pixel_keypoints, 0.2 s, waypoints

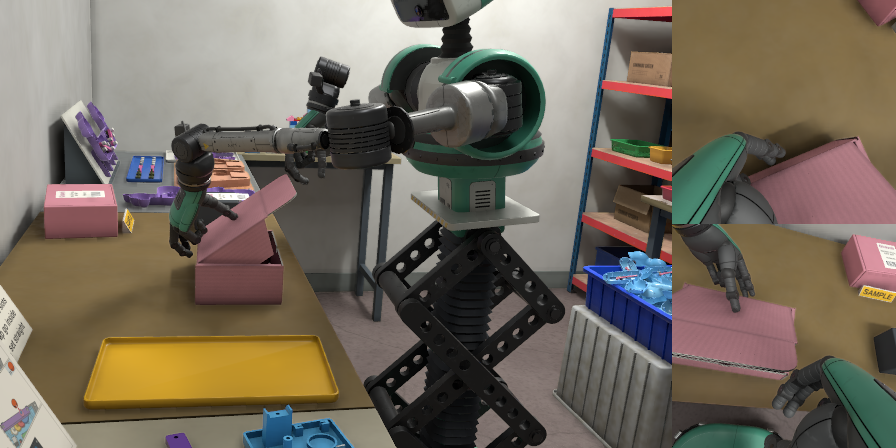R -51 -103 1530, 30 95 -5, -93 30 23, 24, tips 15 27 124, 24 66 126, 6 66 125, -10 40 66, -21 39 60. L -250 16 1435, 47 55 70, 80 -59 -7, 96, tips 15 8 123, 24 -106 124, 6 -106 125, -10 -40 66, -21 -39 60. Base. Camera 495, 6 -97 -25

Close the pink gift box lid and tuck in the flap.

R464340470494418479471429475t500500500i500501499r500501499l500500500 L337459500397485500351536500t500497501i500500500m500500500r500500500l500500500 B500500500
